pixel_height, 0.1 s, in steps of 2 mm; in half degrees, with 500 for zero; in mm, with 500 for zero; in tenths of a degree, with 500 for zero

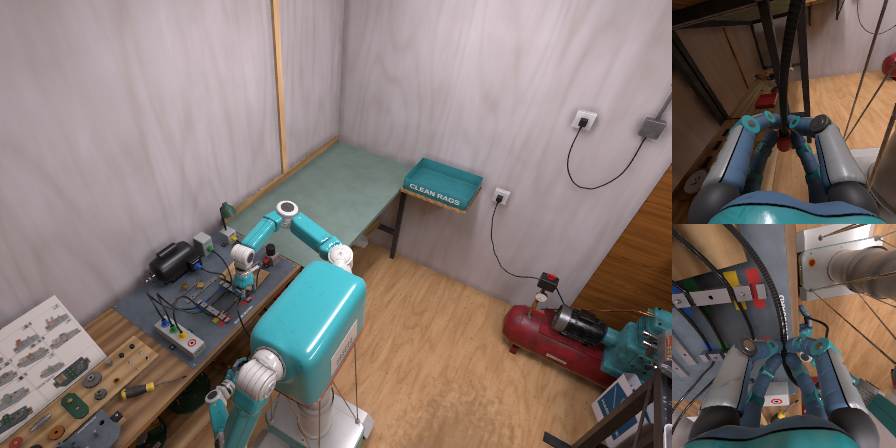R -325 1250 994, -7 99 -8, 11 -7 -99, 8, tips 0 -11 122, 12 0 122, 0 11 122, -11 0 121. L -331 1588 890, 42 15 89, 78 -56 -28, 14, tips 0 10 122, 10 0 122, 0 -18 124, -17 0 123. Base. Camera 2226, 2 65 76, 100 -4 0

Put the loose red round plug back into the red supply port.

R243294488500500500492t500509495i488500493m500486493r513500494 L246366324500500500486t500478484i470500475m500537473r536500474 B500500500
